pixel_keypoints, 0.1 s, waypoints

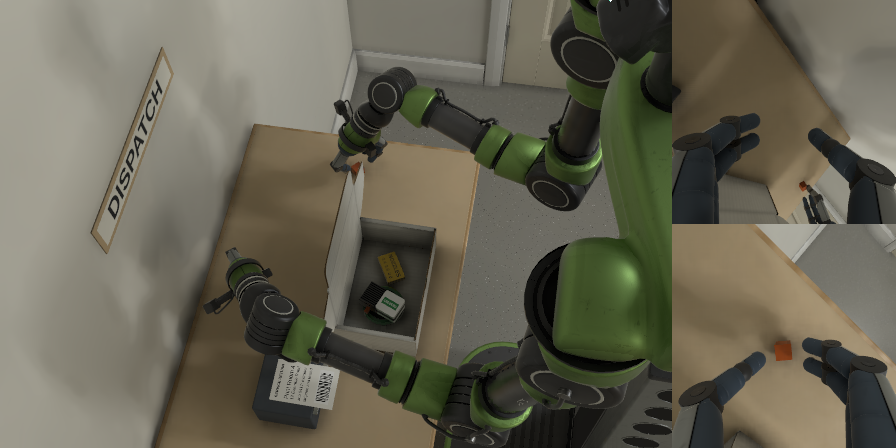R 44 -131 1803, -1 34 94, 81 -54 20, 38, tips 0 -28 145, 12 27 147, -12 27 146. L -163 106 1591, -13 6 99, -46 -89 -1, 50, tips 0 34 145, 12 -33 146, -12 -33 146. Base. Camera 2437, -9 -47 -88

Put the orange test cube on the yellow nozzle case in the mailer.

R523378515511424514532405513t500503500i500496500m500496500 L411586500402562500418609500t500500501i500499500m500499500 B500500500
